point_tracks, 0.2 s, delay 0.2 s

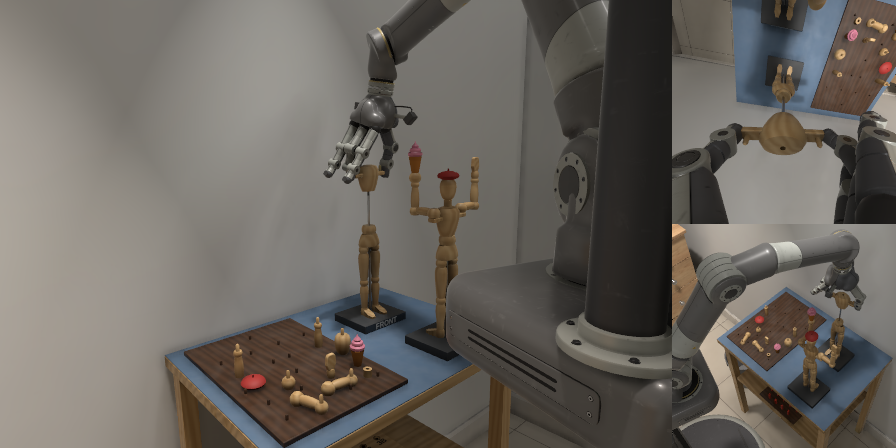R 76 -126 1077, -13 94 31, -68 14 -71, 104, tips 0 -66 176, 30 106 172, 0 61 178, -30 103 174. Camera 454, -3 -98 -19
0: (374.9, 118.6, 1.040)
1: (383.1, 168.4, 1.122)
2: (349.9, 171.5, 1.033)
3: (0.000, -0.066, 0.176)
4: (0.030, 0.106, 0.172)
5: (0.000, 0.061, 0.178)
6: (-0.030, 0.103, 0.174)

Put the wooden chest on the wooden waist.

0: (375.1, 126.8, 1.043)
1: (381.5, 176.0, 1.119)
2: (352.3, 179.3, 1.041)
3: (0.000, -0.052, 0.176)
4: (0.030, 0.107, 0.171)
5: (0.000, 0.041, 0.177)
6: (-0.030, 0.108, 0.170)
